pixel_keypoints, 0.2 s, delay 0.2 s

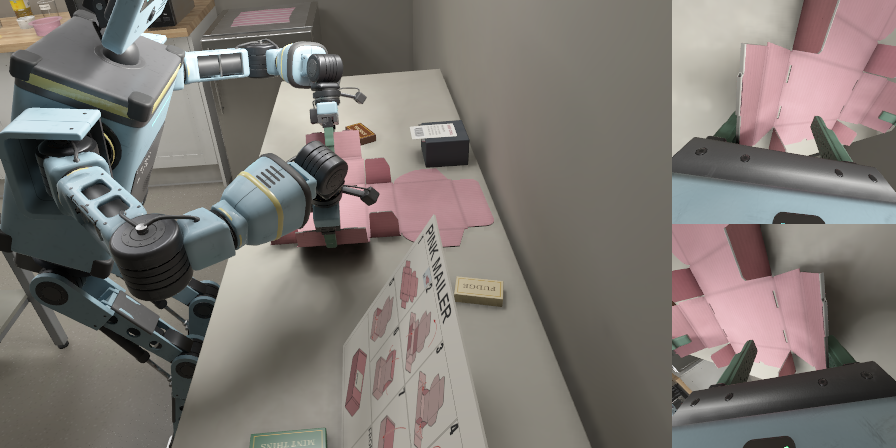R -11 -2 1087, 7 44 89, 4 89 -45, 80. L -12 -176 1337, 8 99 12, -4 12 -99, 80. Base. Camera 1537, -9 -82 -57

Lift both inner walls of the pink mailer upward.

R489456512495499495496537495 L491328499495404536496393509 B500500500
